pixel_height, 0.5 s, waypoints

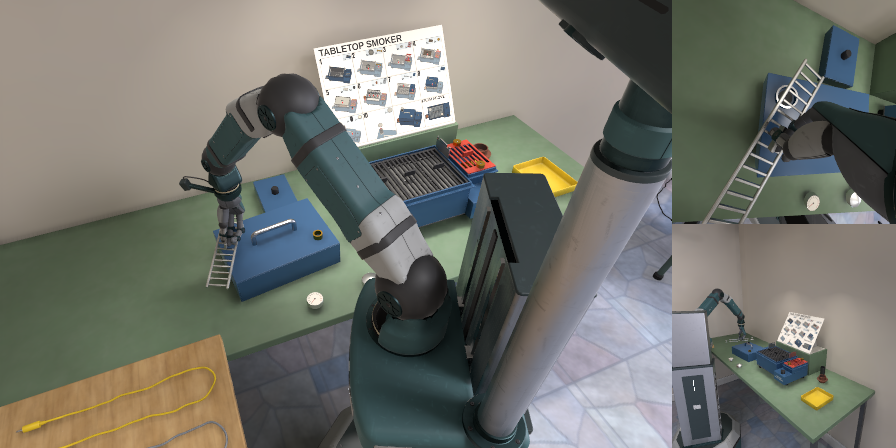R -296 808 786, -8 79 -61, 14 61 78, 0, tips 37 62 113, 20 50 123, 5 41 112. Base. Camera 960, -2 69 72, 100 3 0

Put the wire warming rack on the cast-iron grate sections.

R271211190497534498500t488501501i501498499m500500500 B500500500
